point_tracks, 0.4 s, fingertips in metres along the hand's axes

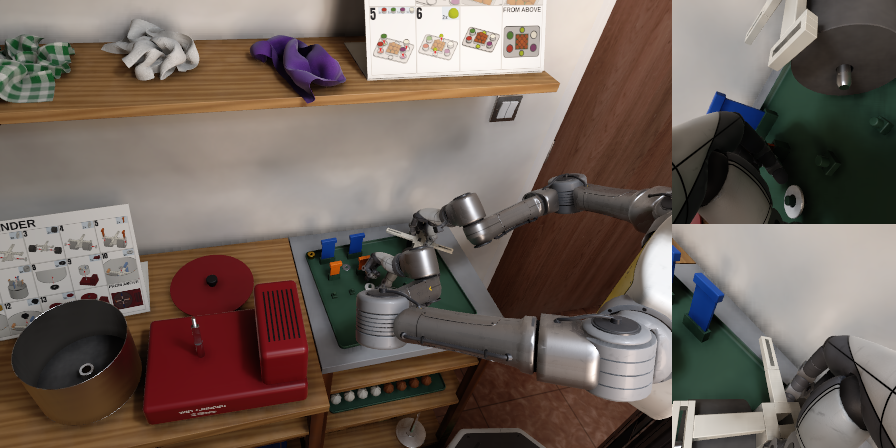R 256 53 1457, -11 75 65, -53 -60 60, 18, tips 15 28 133, 17 77 135, 7 48 68, -11 46 60. L 105 178 1402, -47 73 49, 30 66 -69, 25, tips 14 -22 134, 16 -80 136, 7 -47 81, -11 -44 72. Base. Camera 1915, 7 -73 -67
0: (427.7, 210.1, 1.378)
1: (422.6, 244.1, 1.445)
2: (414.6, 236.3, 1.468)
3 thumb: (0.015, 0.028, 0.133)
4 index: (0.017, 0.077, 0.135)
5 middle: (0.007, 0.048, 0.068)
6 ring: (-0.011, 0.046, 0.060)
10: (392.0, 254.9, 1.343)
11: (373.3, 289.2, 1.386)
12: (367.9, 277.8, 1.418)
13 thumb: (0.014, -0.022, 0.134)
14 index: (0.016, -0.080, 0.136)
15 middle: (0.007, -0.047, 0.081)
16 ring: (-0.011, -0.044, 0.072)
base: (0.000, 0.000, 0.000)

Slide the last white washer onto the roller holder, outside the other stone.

0: (428.1, 209.4, 1.376)
1: (421.3, 241.9, 1.448)
2: (416.4, 237.1, 1.462)
3 thumb: (0.015, 0.068, 0.116)
4 index: (0.023, 0.034, 0.116)
5 middle: (0.007, 0.049, 0.068)
6 ring: (-0.011, 0.046, 0.061)
10: (392.1, 256.4, 1.346)
11: (373.5, 290.5, 1.390)
12: (368.1, 279.0, 1.421)
15 middle: (0.006, -0.047, 0.080)
